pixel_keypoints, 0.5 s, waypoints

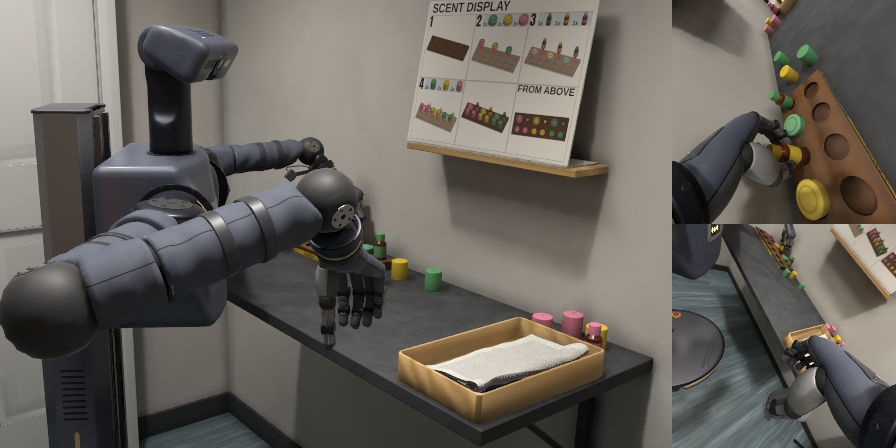R 4 138 991, -2 97 24, 32 -22 92, 62, tips 15 9 125, 21 85 125, 4 85 126, -13 86 122, -27 88 109. L 30 10 1935, 14 90 41, -75 -17 64, 23, tips 15 -30 124, 24 -67 125, 5 -68 125, -10 -43 56, -22 -42 51. Base. Camera 1342, 1 -97 -24

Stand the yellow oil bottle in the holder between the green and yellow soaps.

R504523500491670498511636502t500500500i500500500m500500500r500500500l500500500 L504444500506505498515509503t500489497i499505499m500507498r500500500l501501501 B500500500
